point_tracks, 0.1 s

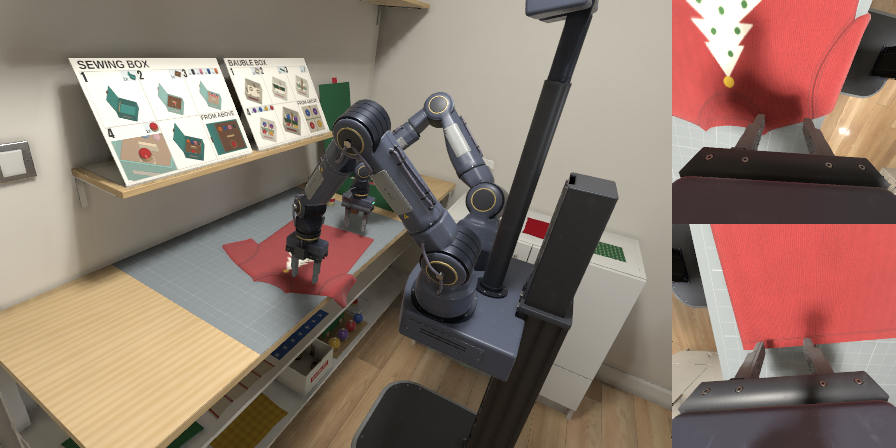R 72 6 1428, -9 89 45, -90 -27 34, 55. L -89 147 1112, -10 89 44, 90 27 -34, 55. Base. Camera 684, 9 -89 -45
0: (358.3, 194.6, 1.374)
1: (363.8, 227.3, 1.415)
2: (345.1, 221.9, 1.441)
10: (307.0, 237.6, 1.059)
11: (315.8, 278.1, 1.100)
12: (293.0, 270.0, 1.125)
base: (0.000, 0.000, 0.000)

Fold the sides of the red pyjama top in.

0: (357.6, 195.2, 1.376)
1: (363.1, 227.8, 1.417)
2: (344.5, 222.4, 1.443)
10: (306.7, 238.3, 1.060)
11: (315.5, 278.7, 1.101)
12: (292.7, 270.6, 1.126)
